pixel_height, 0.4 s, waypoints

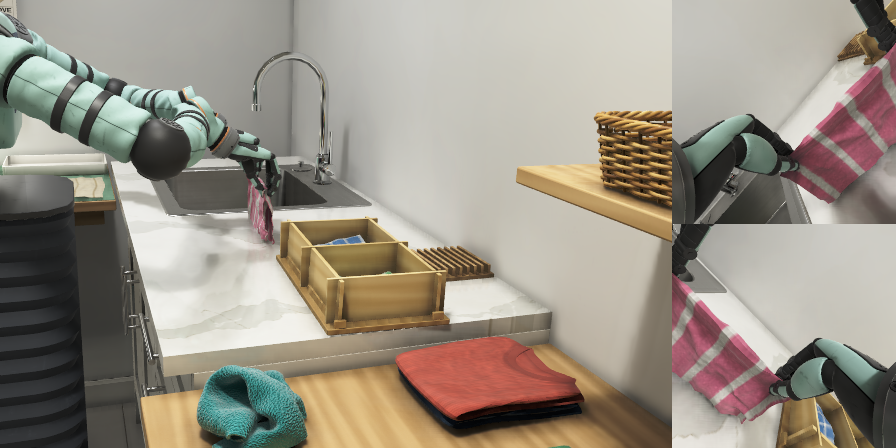R -127 332 1419, 27 96 7, 93 -28 25, 0, tips 12 32 106, 17 43 106, 3 43 106. L -174 333 1594, 27 96 6, -94 27 -23, 0, tips 13 -32 106, 17 -44 106, 4 -42 106. Base. Camera 443, 1 27 96, 100 -3 0

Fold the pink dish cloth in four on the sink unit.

R249203084502500491501t502515495i499489496m501495498 L237183084502500491500t501485495i499510497m500505498 B500500500
